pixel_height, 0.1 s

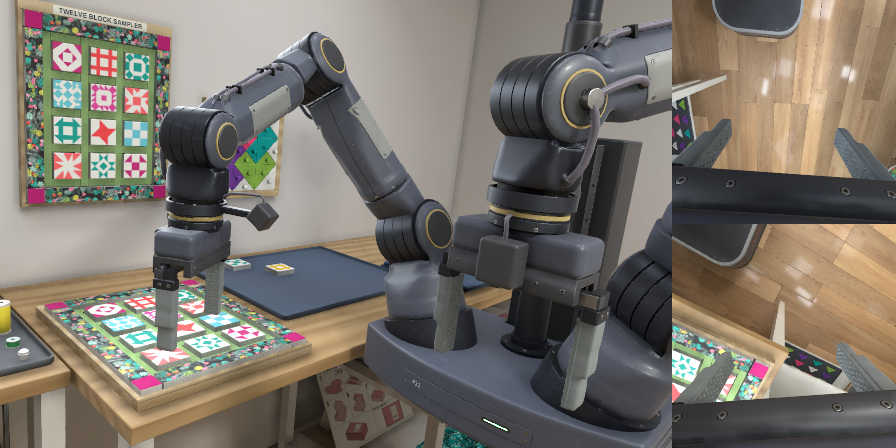R -154 259 613, 0 100 0, -20 0 -98, 110. L 164 192 424, 0 100 0, 70 0 -71, 110. Base. Camera 421, 2 19 98, 100 -9 0

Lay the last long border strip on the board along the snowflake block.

done
